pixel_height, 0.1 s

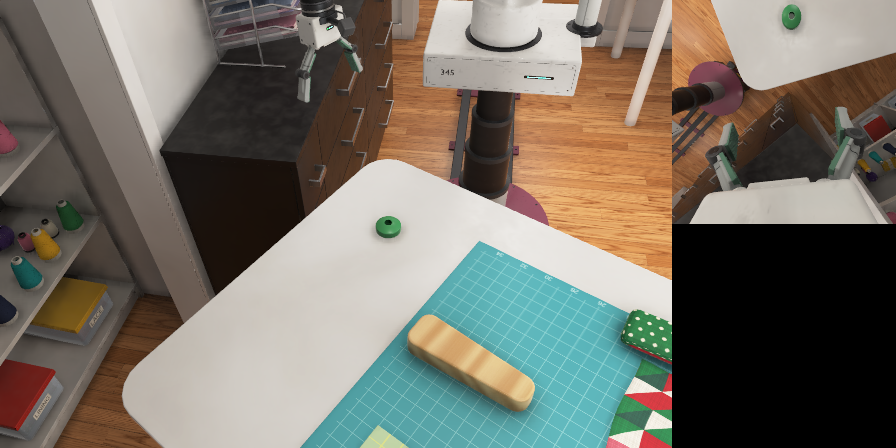R -64 657 1040, 7 99 -10, -72 -2 -69, 126. Camera 900, -6 71 70, 100 8 0

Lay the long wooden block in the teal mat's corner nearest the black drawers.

R341109225494498493500
